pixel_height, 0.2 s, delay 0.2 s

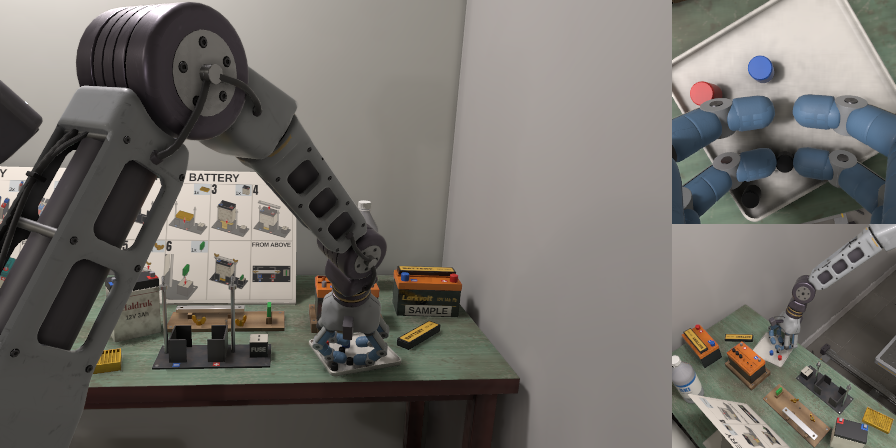R 43 442 821, 5 91 42, 99 1 -13, 10, tips 18 -12 130, 18 13 130, -18 13 131, -18 -13 131. Camera 454, 1 25 97, 100 -4 0

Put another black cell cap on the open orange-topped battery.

R351332041500514500491t500504500i500493500m500499499r500501499
